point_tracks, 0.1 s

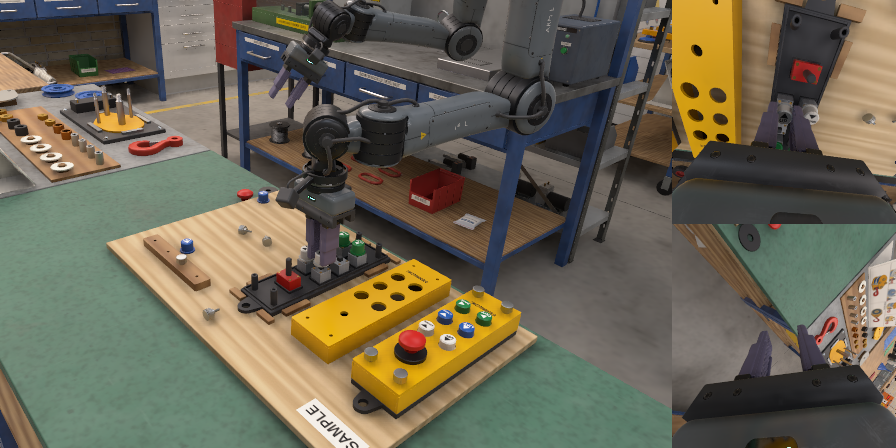R -128 -301 1370, -57 77 30, -78 -38 -50, 38. L -24 48 951, -5 88 47, -67 -37 64, 20. Base. Camera 565, 5 -88 -47
0: (309.1, 53.0, 1.334)
1: (290.9, 102.2, 1.385)
2: (270.8, 90.2, 1.356)
10: (323.4, 185.8, 0.895)
11: (312.7, 247.4, 0.964)
12: (328.9, 257.4, 0.938)
base: (0.000, 0.000, 0.000)

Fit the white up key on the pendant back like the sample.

0: (309.0, 53.1, 1.335)
1: (290.9, 102.3, 1.385)
2: (270.8, 90.3, 1.356)
10: (323.5, 187.7, 0.896)
11: (316.6, 251.4, 0.959)
12: (324.7, 256.5, 0.946)
